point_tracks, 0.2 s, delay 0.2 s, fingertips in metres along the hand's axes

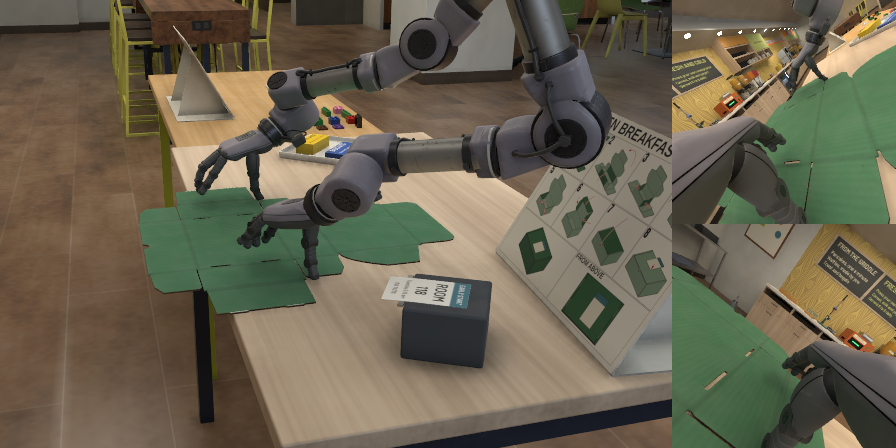R -220 -65 1639, -27 93 25, -90 -15 -41, 96, tips 14 -20 118, 26 105 124, 5 106 125, -16 106 122, -40 102 103. L -84 53 1333, -21 84 50, 74 48 -48, 96, tips 15 18 119, 26 -105 124, 5 -106 125, -16 -106 122, -40 -102 103. Base. Camera 1345, 1 -94 -35
0: (242.1, 135.6, 1.610)
1: (254.6, 196.2, 1.663)
2: (200.8, 186.8, 1.616)
3 thumb: (0.014, -0.020, 0.118)
4 index: (0.026, 0.105, 0.124)
5 middle: (0.005, 0.106, 0.125)
6 ring: (-0.016, 0.106, 0.122)
7 little: (-0.040, 0.102, 0.103)
10: (298.4, 193.2, 1.272)
11: (309.7, 272.2, 1.305)
12: (260.6, 237.7, 1.361)
13 thumb: (0.015, 0.018, 0.119)
14 index: (0.026, -0.105, 0.124)
15 middle: (0.005, -0.106, 0.125)
16 ring: (-0.016, -0.106, 0.122)
17 little: (-0.040, -0.102, 0.103)
base: (0.000, 0.000, 0.000)

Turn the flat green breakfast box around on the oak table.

0: (239.1, 136.8, 1.609)
1: (251.3, 197.5, 1.661)
2: (197.3, 187.6, 1.614)
3 thumb: (0.016, -0.016, 0.121)
10: (293.2, 195.0, 1.269)
11: (304.3, 274.1, 1.303)
12: (255.4, 239.2, 1.358)
13 thumb: (0.015, 0.016, 0.120)
